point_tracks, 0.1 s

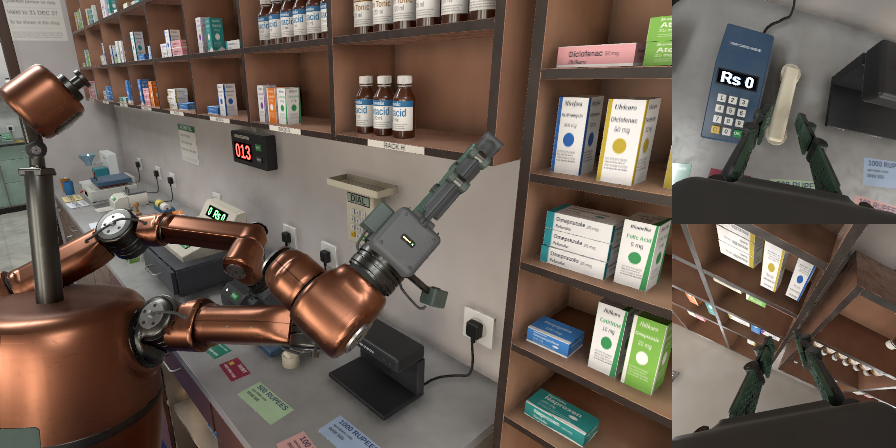R 177 -85 566, 67 -73 16, -8 14 99, 36. L -101 272 1173, 42 72 55, 59 25 -77, 43. Camera 737, -4 -94 -33
0: (414.4, 224.6, 0.547)
1: (484.6, 148.7, 0.539)
2: (467.2, 161.5, 0.594)
10: (273.3, 298.6, 1.107)
11: (302.7, 332.7, 1.149)
12: (290.0, 322.4, 1.197)

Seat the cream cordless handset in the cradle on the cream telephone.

0: (414.5, 224.5, 0.547)
1: (484.6, 148.6, 0.539)
2: (467.3, 161.5, 0.594)
10: (276.8, 306.6, 1.118)
11: (305.8, 340.0, 1.160)
12: (293.1, 329.4, 1.209)
